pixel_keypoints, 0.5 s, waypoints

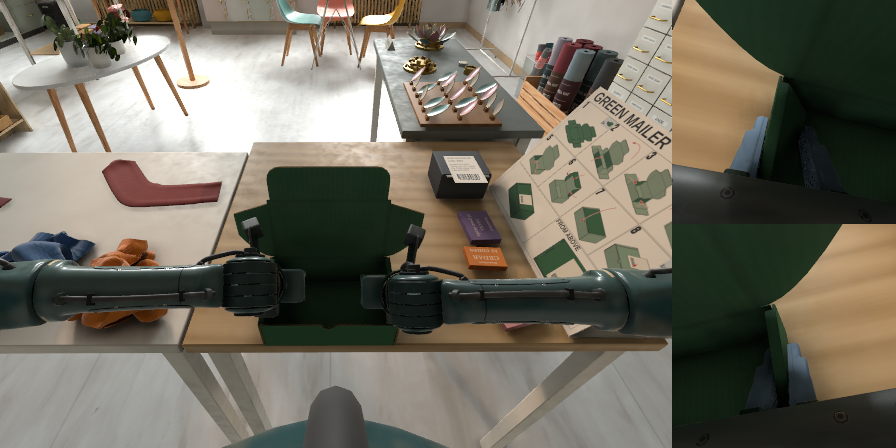R 94 111 600, 0 9 100, 100 0 0, 9. L -105 112 597, -1 19 98, 100 0 1, 33. Base. Head 0 43. Camera 527, 0 -73 -68

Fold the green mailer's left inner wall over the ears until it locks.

R563601501545590501557590501 L421586519443596511428596512 B500500500
